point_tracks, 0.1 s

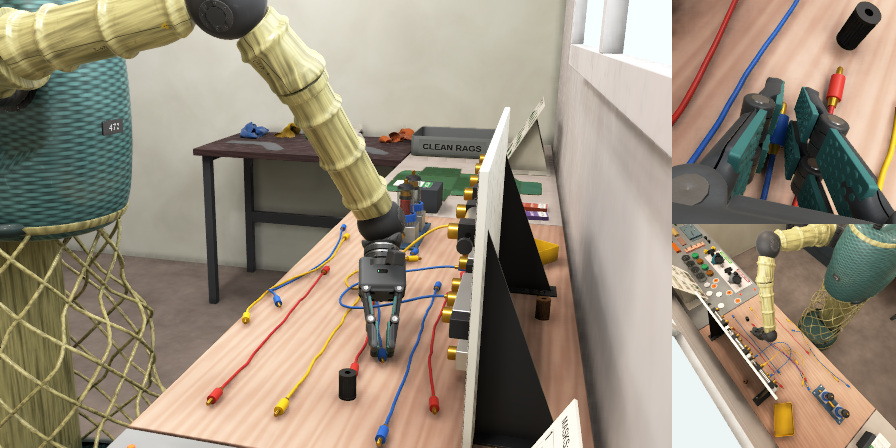R 77 197 1138, -3 87 -49, -100 -1 3, 13. Camera 527, 0 -96 -27
0: (380.8, 275.8, 1.197)
1: (391.3, 341.7, 1.137)
2: (371.4, 341.3, 1.138)

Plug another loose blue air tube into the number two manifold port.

0: (381.0, 270.0, 1.193)
1: (387.6, 335.7, 1.134)
2: (375.5, 335.5, 1.135)
